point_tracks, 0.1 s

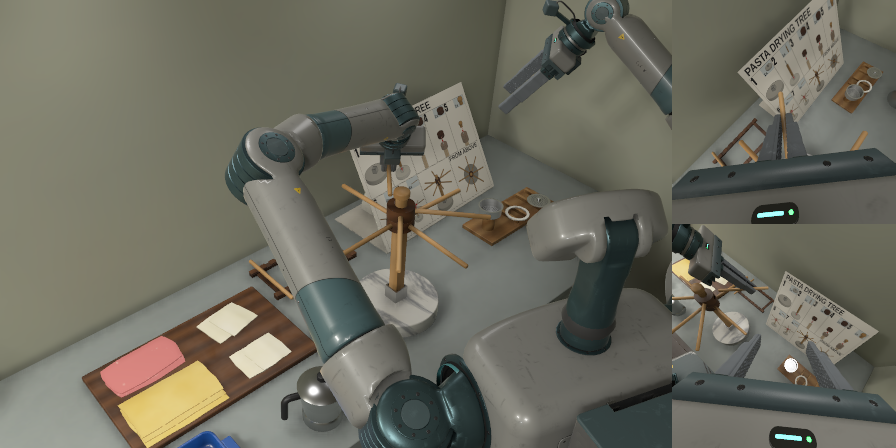R 370 -273 1559, -58 52 62, 28 -59 76, 85. L 115 -129 1591, 2 26 96, 100 1 -2, 9. Base. Camera 1156, -1 -79 -61
0: (550.8, 57.9, 1.484)
1: (505.3, 106.6, 1.519)
2: (510.3, 84.5, 1.599)
10: (390.6, 143.5, 1.475)
11: (394.3, 163.9, 1.591)
12: (381.2, 163.7, 1.591)
base: (0.000, 0.000, 0.000)

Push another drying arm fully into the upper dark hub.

0: (550.7, 57.8, 1.484)
1: (505.2, 106.6, 1.519)
2: (510.2, 84.4, 1.599)
10: (402.0, 146.4, 1.478)
11: (404.8, 166.7, 1.593)
12: (395.7, 166.4, 1.595)
